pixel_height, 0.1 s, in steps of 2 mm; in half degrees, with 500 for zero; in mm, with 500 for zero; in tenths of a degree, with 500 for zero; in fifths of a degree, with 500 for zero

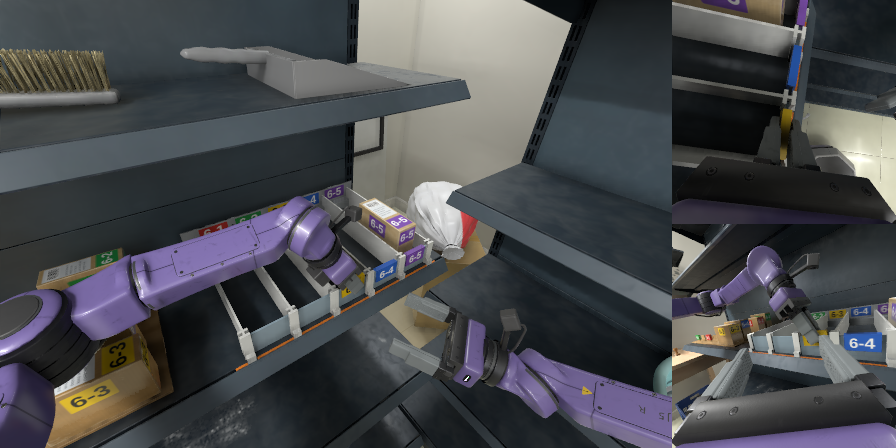R 119 434 334, -90 -15 40, 41 0 91, 94. L 34 452 446, 42 87 28, 55 0 -83, 15. Base. Head 0 34. Camera 1401, 0 57 82, 100 0 0

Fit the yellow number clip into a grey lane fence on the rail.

R405322484500500500501 L352284472500500500513 B500500500
